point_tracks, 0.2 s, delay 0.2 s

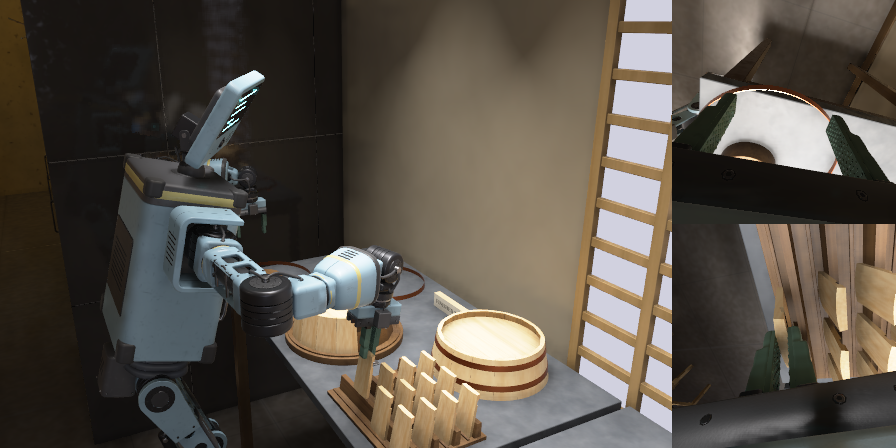R 71 287 1389, -14 96 24, 88 1 48, 10. L -312 29 2283, 2 95 30, 89 -16 44, 88. Base. Camera 884, -1 -95 -32
0: (374.8, 301.0, 1.361)
1: (360.9, 351.4, 1.382)
2: (372.1, 350.2, 1.396)
10: (248.3, 199.4, 2.247)
11: (264.0, 228.4, 2.307)
12: (236.3, 233.2, 2.260)
base: (0.000, 0.000, 0.000)

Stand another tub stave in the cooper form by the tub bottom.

0: (360.6, 260.9, 1.388)
1: (348.7, 310.4, 1.414)
2: (356.7, 310.1, 1.423)
